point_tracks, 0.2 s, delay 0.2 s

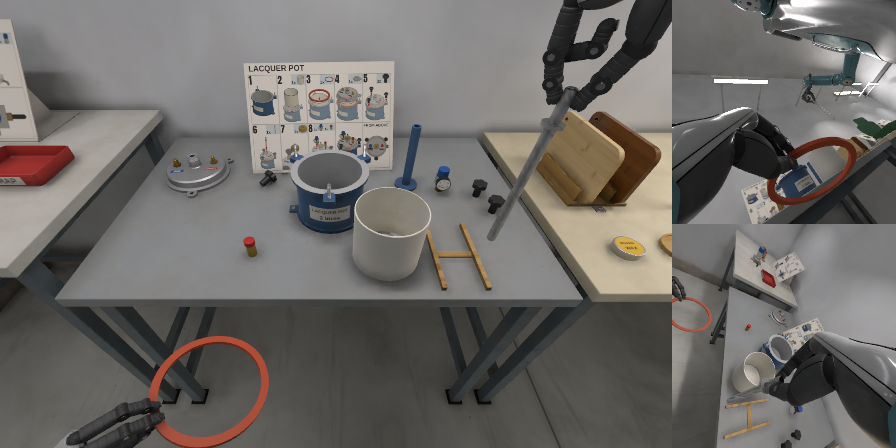R 235 -132 309, 0 72 69, -77 -44 46, 0, tips 16 36 125, 16 57 125, 7 45 63. L -260 277 434, 76 -24 60, -20 80 57, 1, tips 16 -39 124, 22 -55 125, 4 -55 125. Base. Head 0 44. Camera 1291, 0 -72 -69
0: (653.6, -73.4, 0.226)
1: (579.5, 94.6, 0.304)
2: (557.1, 89.7, 0.313)
3: (0.016, 0.036, 0.125)
4: (0.016, 0.057, 0.125)
5: (0.007, 0.045, 0.063)
10: (37.7, 481.5, 0.362)
11: (152.6, 421.5, 0.440)
12: (150.5, 415.0, 0.428)
13: (0.016, -0.039, 0.124)
14: (0.022, -0.055, 0.125)
15: (0.004, -0.055, 0.125)
base: (0.000, 0.000, 0.000)
head: (-0.002, 0.767)

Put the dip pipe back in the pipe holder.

0: (653.3, -73.3, 0.226)
1: (579.3, 94.5, 0.304)
2: (557.1, 89.7, 0.314)
3: (0.017, 0.050, 0.120)
4: (0.018, 0.044, 0.120)
10: (16.8, 461.4, 0.343)
11: (138.9, 395.6, 0.416)
12: (134.6, 389.1, 0.404)
13: (0.019, -0.068, 0.110)
14: (0.020, -0.037, 0.117)
15: (0.005, -0.045, 0.120)
head: (-0.002, 0.769)
